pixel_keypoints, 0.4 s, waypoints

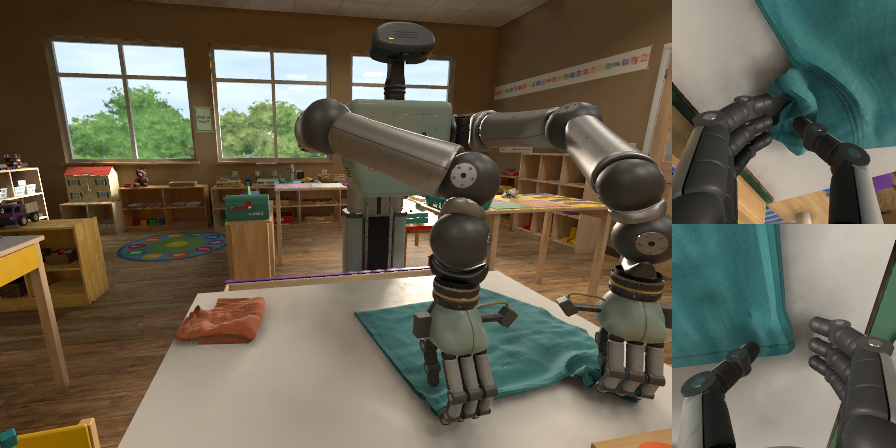R 162 248 482, -1 98 22, 25 21 -95, 51, tips 0 -35 145, 23 34 146, 0 33 147, -23 34 146. L 445 246 524, 0 97 24, 31 -23 92, 20, tips 0 18 145, 23 -20 147, 0 -20 147, -23 -19 147. Base. Camera 1167, 0 -97 -23

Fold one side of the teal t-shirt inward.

R617637501596723507626776500t500500500i500500500m500499500r500500500 L794625488770712500787744478t500508501i500495500m500496500r500495500
